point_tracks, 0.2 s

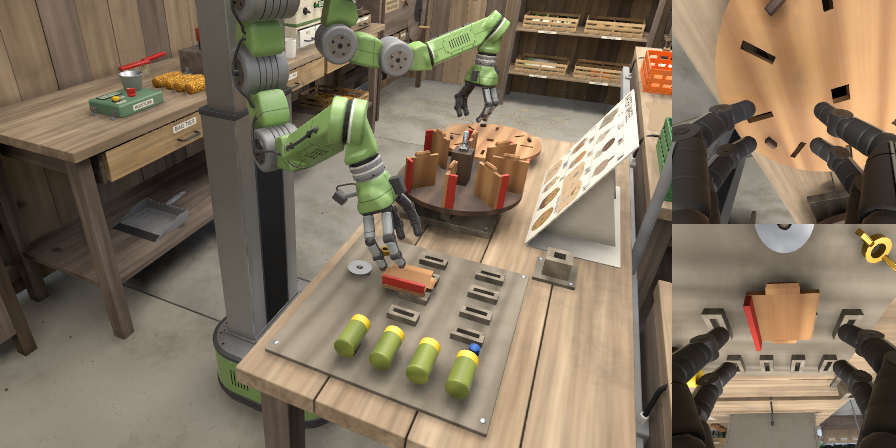R 120 41 942, 40 86 32, 40 -48 78, 93, tips 18 -55 147, 18 54 147, -18 54 147, -18 -54 147. L 423 -338 1557, -11 90 43, 69 38 -61, 50, tips 18 33 147, 18 -33 147, -18 -33 147, -18 33 147. Base. Camera 1414, 1 -86 -52
0: (375.3, 188.5, 0.903)
1: (389.6, 261.3, 0.898)
2: (407.7, 230.3, 0.986)
3: (0.018, -0.055, 0.147)
4: (0.018, 0.054, 0.147)
5: (-0.018, 0.054, 0.147)
6: (-0.018, -0.054, 0.147)
10: (481.1, 73.8, 1.505)
11: (481.6, 116.4, 1.535)
12: (462.4, 110.8, 1.578)
13: (0.018, 0.033, 0.147)
14: (0.018, -0.033, 0.147)
15: (-0.018, -0.033, 0.147)
16: (-0.018, 0.033, 0.147)
base: (0.000, 0.000, 0.000)

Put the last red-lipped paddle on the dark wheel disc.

0: (375.0, 194.5, 0.910)
1: (389.2, 266.8, 0.904)
2: (407.3, 235.5, 0.993)
10: (480.5, 78.0, 1.512)
11: (481.1, 120.4, 1.542)
12: (461.7, 114.6, 1.585)
